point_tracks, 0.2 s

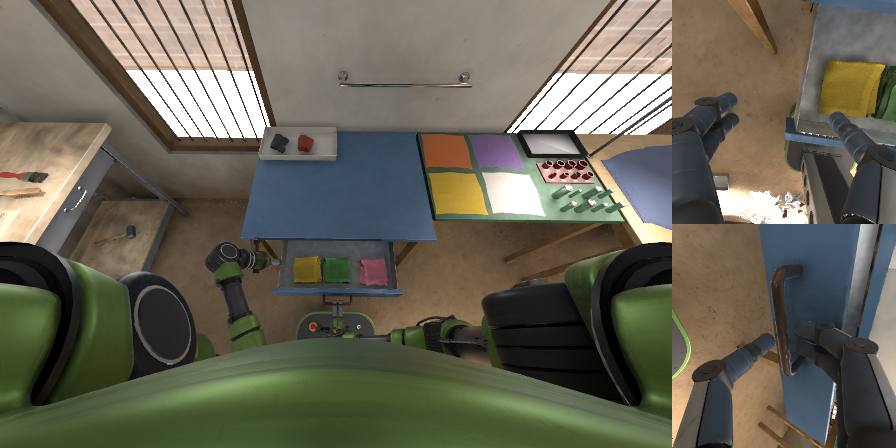R 7 353 962, 1 -47 88, 1 -88 -47, 20, tips 0 -18 144, 12 19 146, -12 19 146. L -280 158 886, -6 26 96, 100 0 7, 93, tips 0 56 146, 12 -54 146, -12 -54 147. Base. Head 0 63. Camera 1705, 0 -45 -89
0: (336.5, 330.2, 0.856)
1: (336.5, 308.5, 0.971)
2: (336.6, 302.0, 0.952)
3: (0.000, -0.018, 0.144)
4: (0.012, 0.019, 0.146)
5: (-0.012, 0.019, 0.146)
10: (255.8, 259.9, 0.771)
11: (278.7, 262.7, 0.890)
12: (249.7, 263.1, 0.883)
13: (0.000, 0.056, 0.146)
14: (0.012, -0.054, 0.146)
15: (-0.012, -0.054, 0.147)
base: (0.000, 0.000, 0.000)
head: (0.001, 1.101)

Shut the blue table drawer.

0: (336.4, 327.6, 0.867)
1: (336.5, 306.0, 0.980)
2: (336.6, 300.4, 0.964)
3: (0.000, -0.013, 0.143)
4: (0.012, 0.015, 0.145)
5: (-0.012, 0.015, 0.145)
10: (255.8, 259.9, 0.770)
11: (278.8, 262.7, 0.890)
12: (249.6, 263.2, 0.882)
13: (0.000, 0.057, 0.146)
14: (0.012, -0.054, 0.147)
head: (0.003, 1.100)
